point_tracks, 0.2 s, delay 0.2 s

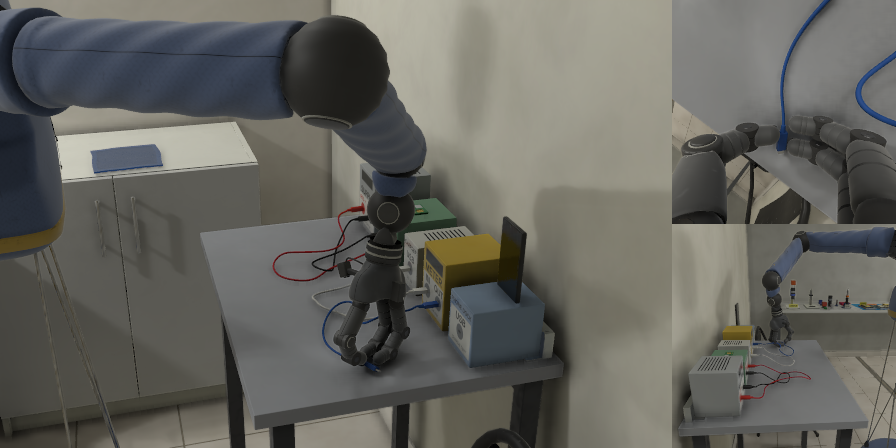R 50 231 1366, -15 97 21, 68 -6 73, 9, tips 0 -17 160, 15 15 160, -15 15 160. Camera 778, 0 -91 -41
0: (376.0, 292.7, 1.340)
1: (359.0, 361.9, 1.355)
2: (370.4, 358.8, 1.376)
3: (0.000, -0.017, 0.160)
4: (0.015, 0.015, 0.160)
5: (-0.015, 0.015, 0.160)

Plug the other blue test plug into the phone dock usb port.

0: (368.2, 297.2, 1.329)
1: (357.8, 365.7, 1.356)
2: (369.8, 360.1, 1.377)
